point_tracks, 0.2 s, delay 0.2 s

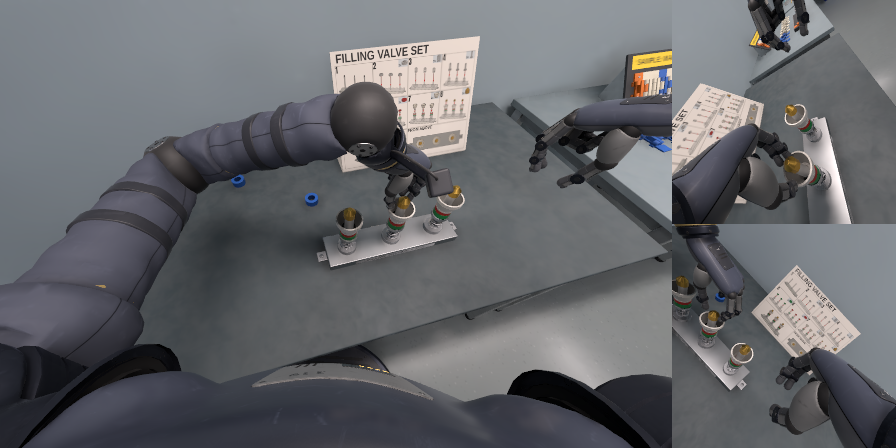R 352 -86 373, 1 55 83, -47 -73 49, 28, tips 15 26 125, 23 68 126, 6 68 126, -10 40 66, -21 39 59. L 122 -49 444, 0 55 84, -80 50 -33, 27, tips 14 -27 125, 23 -69 126, 6 -67 125, -10 -40 66, -22 -39 59. Base. Camera 503, 0 -55 -83
0: (631.5, 94.8, 0.273)
1: (566.6, 179.6, 0.361)
2: (539.1, 161.3, 0.384)
3: (0.015, 0.026, 0.125)
4: (0.023, 0.068, 0.126)
5: (0.006, 0.068, 0.126)
6: (-0.010, 0.040, 0.066)
7: (-0.021, 0.039, 0.059)
10: (417.2, 146.0, 0.344)
11: (389.8, 203.3, 0.436)
12: (406.9, 192.0, 0.452)
13: (0.014, -0.027, 0.125)
14: (0.023, -0.069, 0.126)
15: (0.006, -0.067, 0.125)
16: (-0.010, -0.040, 0.066)
17: (-0.022, -0.039, 0.059)
base: (0.000, 0.000, 0.000)

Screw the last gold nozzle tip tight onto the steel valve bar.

0: (633.9, 95.1, 0.272)
1: (568.0, 180.0, 0.360)
2: (540.4, 161.6, 0.383)
3: (0.014, 0.025, 0.125)
6: (-0.010, 0.040, 0.065)
10: (423.2, 147.9, 0.341)
11: (395.6, 204.2, 0.435)
12: (410.0, 194.7, 0.447)
13: (0.015, -0.028, 0.124)
14: (0.024, -0.066, 0.125)
15: (0.006, -0.066, 0.125)
16: (-0.010, -0.040, 0.067)
17: (-0.022, -0.039, 0.060)
base: (0.000, 0.000, -0.001)
